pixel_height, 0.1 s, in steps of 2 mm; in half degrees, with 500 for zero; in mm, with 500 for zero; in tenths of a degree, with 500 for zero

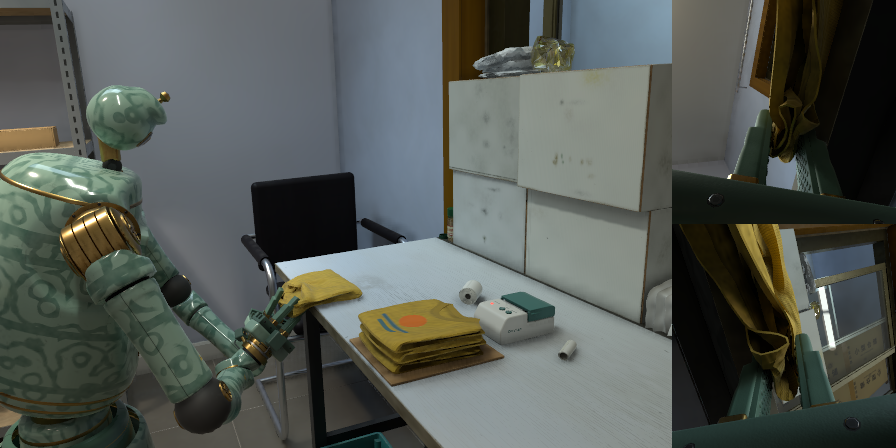R -115 475 1175, 68 -56 46, -53 -82 -21, 19. L -157 490 1290, 51 -86 1, 82 49 31, 19. Base. Camera 1228, -1 24 97, 100 6 0

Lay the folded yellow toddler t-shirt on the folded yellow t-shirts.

R298306375500500500495 L285294368500499500495 B500500500
